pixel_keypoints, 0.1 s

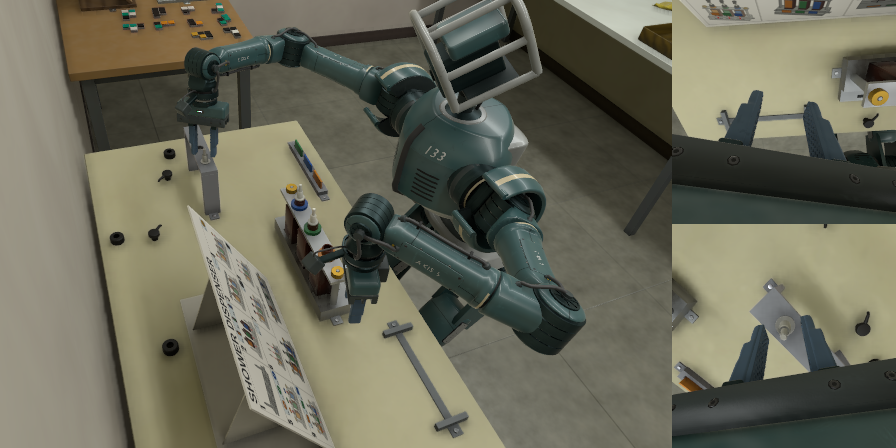R -318 -178 1324, -11 84 53, -99 -14 2, 35. L 30 141 962, -9 71 70, -10 -70 71, 44. Base. Camera 995, 9 -72 -69

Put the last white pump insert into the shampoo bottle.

R368326509380399508358394508 L525550500 B500500500
